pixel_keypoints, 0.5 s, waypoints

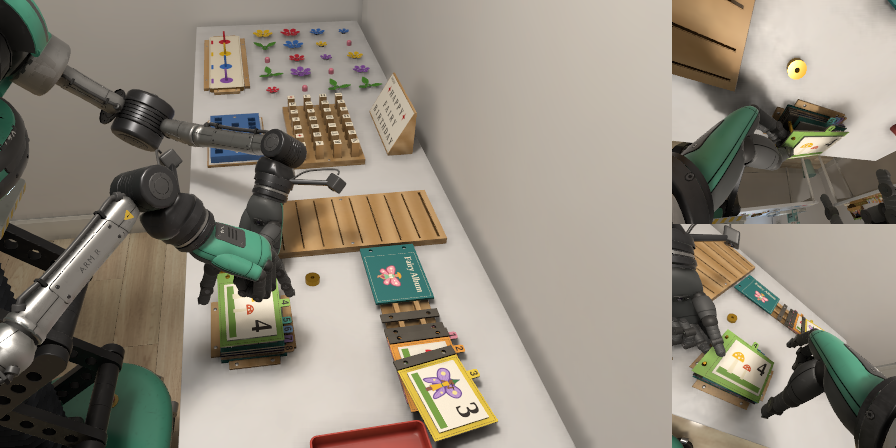R -122 96 844, -3 78 63, 99 -7 13, 71, tips 16 -12 123, 15 105 124, 6 44 74, -10 40 66, -21 39 59. L -139 85 966, -32 70 -64, 5 -67 -74, 0, tips 16 -39 124, 24 -50 125, 6 -50 123, -11 -43 56, -22 -42 51. Base. Camera 719, 2 -78 -62

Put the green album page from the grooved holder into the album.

R405502500377607500446598500t500500500i500500500m500500499r500500499l501500500 L440503502411579504411589504t506464481i493520488m499512492r500500500l500500500 B500500500
